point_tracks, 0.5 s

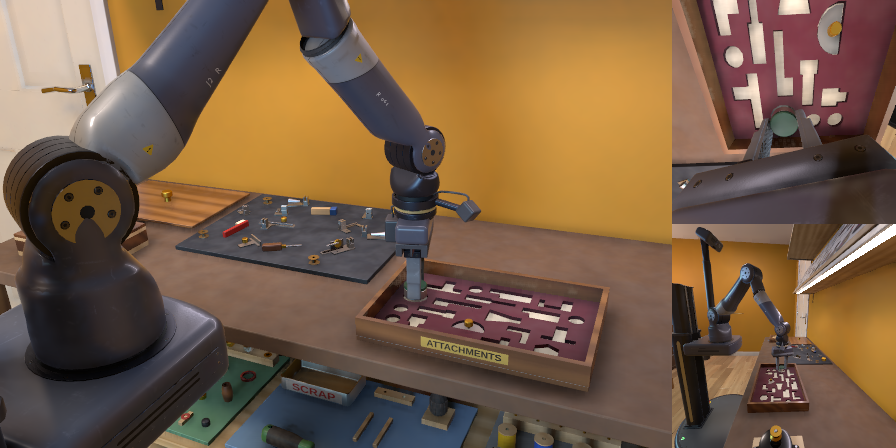R 126 95 1015, 5 92 38, -22 38 -90, 36. Base. Camera 515, -6 -92 -38
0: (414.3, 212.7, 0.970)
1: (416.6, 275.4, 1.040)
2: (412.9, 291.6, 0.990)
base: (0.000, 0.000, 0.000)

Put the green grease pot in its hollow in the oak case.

0: (414.5, 217.9, 0.973)
1: (416.7, 280.8, 1.040)
2: (413.4, 295.5, 0.996)
